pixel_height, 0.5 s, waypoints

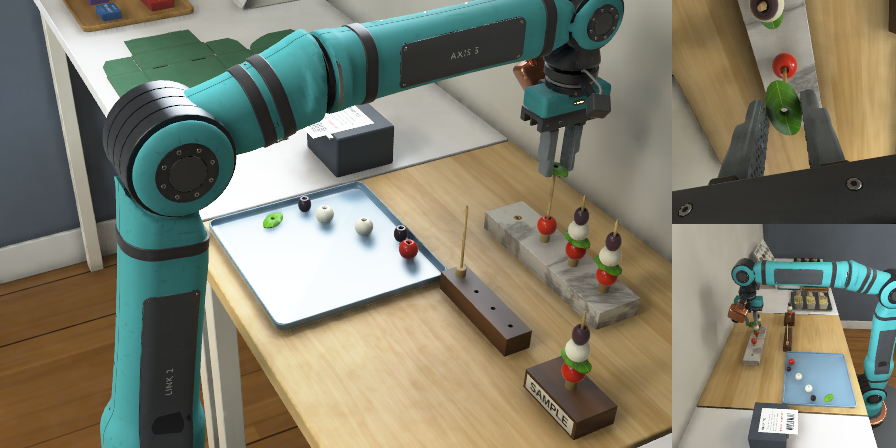R 307 673 1126, 0 100 0, -90 0 -44, 26. Camera 834, 0 57 82, 100 0 0

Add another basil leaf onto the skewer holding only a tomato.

R550200098500500500498
